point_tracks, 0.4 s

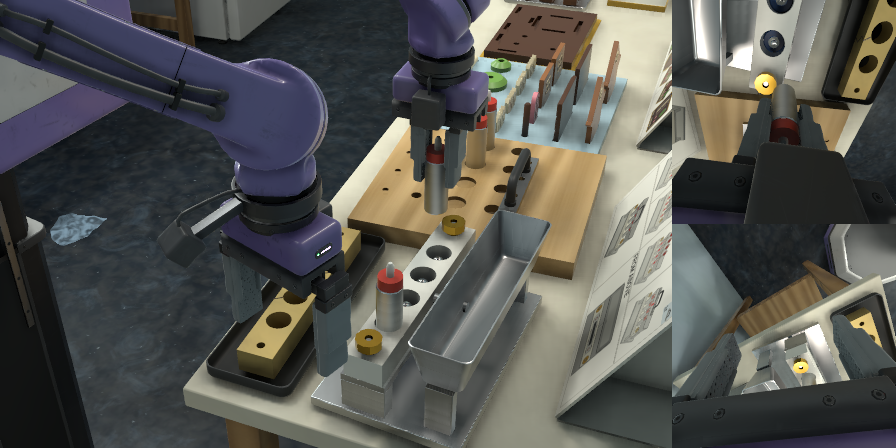R -41 91 801, 3 82 57, -73 -37 57, 94. L 117 -62 1069, 3 82 58, -90 -23 37, 27. Base. Camera 724, -3 -82 -57
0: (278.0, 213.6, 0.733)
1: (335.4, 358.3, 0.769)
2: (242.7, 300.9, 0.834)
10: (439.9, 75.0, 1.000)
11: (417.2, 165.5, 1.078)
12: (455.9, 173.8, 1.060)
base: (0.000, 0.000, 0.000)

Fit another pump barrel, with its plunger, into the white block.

0: (278.0, 213.6, 0.733)
1: (335.3, 358.3, 0.769)
2: (242.6, 300.8, 0.834)
10: (415.1, 124.3, 0.915)
11: (397.1, 220.0, 0.991)
12: (429.6, 228.5, 0.976)
